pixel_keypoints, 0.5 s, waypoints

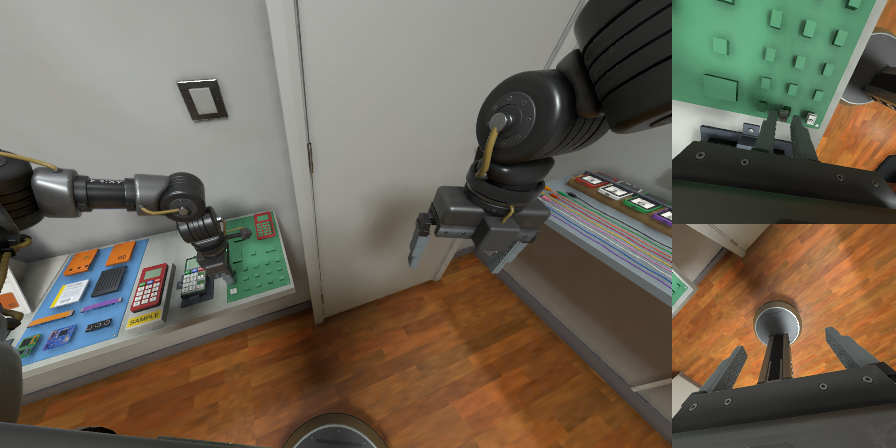R 180 57 341, 0 72 69, 100 5 -5, 110. L -312 152 656, 0 73 69, 35 65 -68, 20. Camera 596, 0 -72 -69

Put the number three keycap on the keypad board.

R654460499 L378538508394585508393570506
